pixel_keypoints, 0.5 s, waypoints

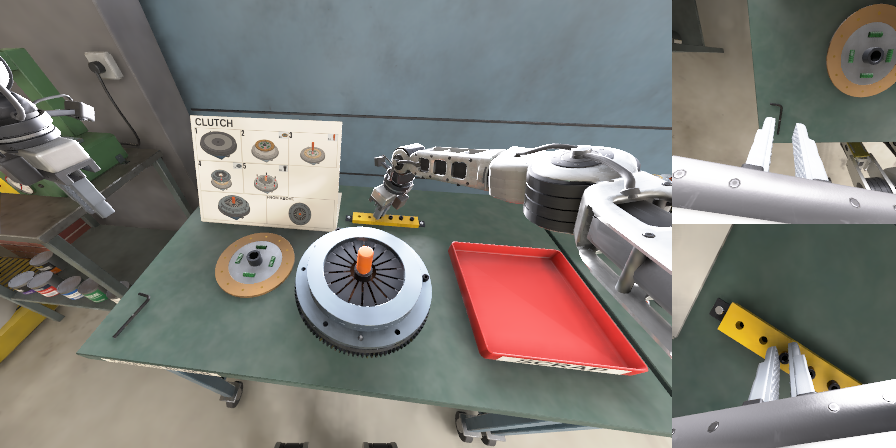R 133 -32 680, -16 55 82, 78 -44 45, 12. L -419 -29 393, 0 71 70, 94 24 -24, 22. Base. Head 0 45. Camera 490, 0 -71 -71

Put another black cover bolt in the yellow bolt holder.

R557442499538487496547479502 B500500500
